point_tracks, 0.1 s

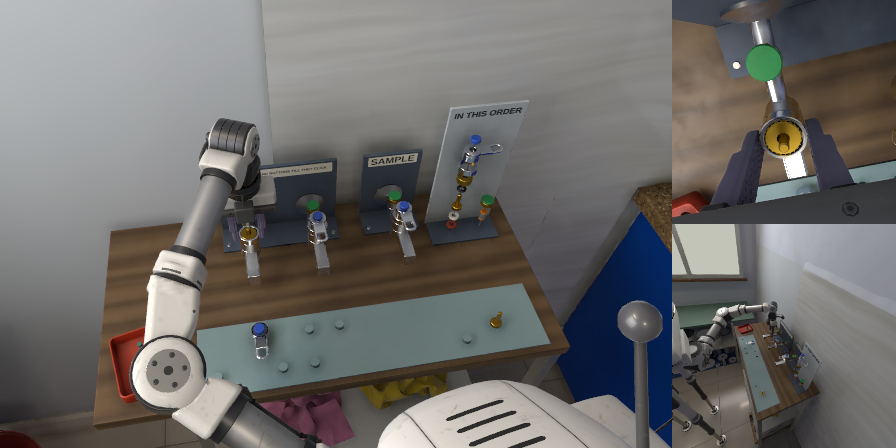R -163 15 1048, -2 64 77, 98 -13 13, 37. Base. Camera 924, 3 -64 -76
0: (240.7, 186.5, 0.956)
1: (232.4, 232.8, 1.044)
2: (262.9, 228.9, 1.052)
base: (0.000, 0.000, 0.000)

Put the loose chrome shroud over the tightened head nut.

0: (240.7, 187.2, 0.957)
1: (228.4, 234.0, 1.045)
2: (267.0, 229.1, 1.054)
